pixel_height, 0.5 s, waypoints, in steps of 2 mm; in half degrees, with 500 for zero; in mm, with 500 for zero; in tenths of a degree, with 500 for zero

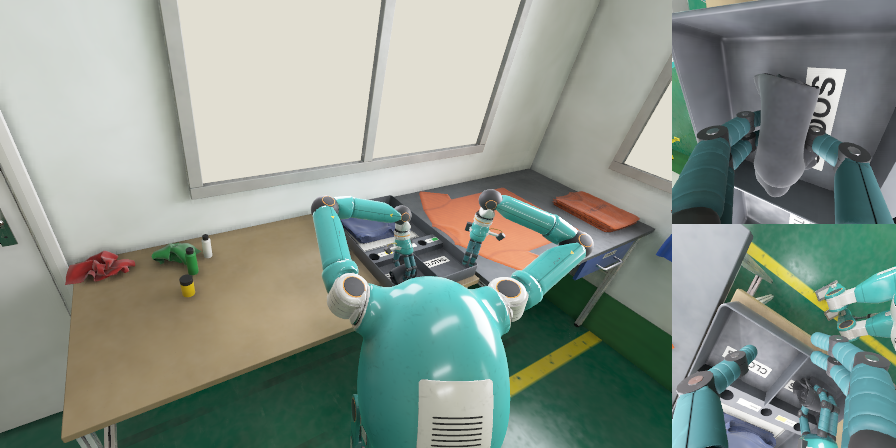R 552 775 1017, 0 100 -1, -42 -1 -91, 59, tips 0 -39 145, 12 37 147, -12 38 147. L 335 895 1035, 16 94 -30, -44 34 83, 22, tips 0 18 145, 12 -21 147, -12 -21 147. Base. Camera 1727, 5 55 83, 100 -8 0

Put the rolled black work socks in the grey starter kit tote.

R469255476500500500501t500500500i500500500m500500500 L402273415507500505527t500519501i500491500m500492500 B500500500
